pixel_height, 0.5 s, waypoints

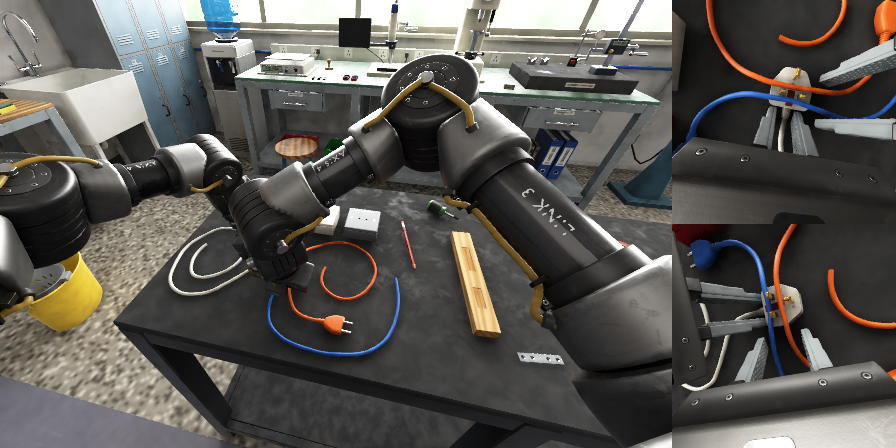R -110 491 384, -11 90 42, 95 21 -21, 48. L -132 498 441, 39 92 -10, -25 0 -97, 22. Base. Head -13 40. Camera 514, 0 65 76, 100 0 0

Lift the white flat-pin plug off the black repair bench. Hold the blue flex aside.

R284281023500500499453 L279263015500500500478 B500500500
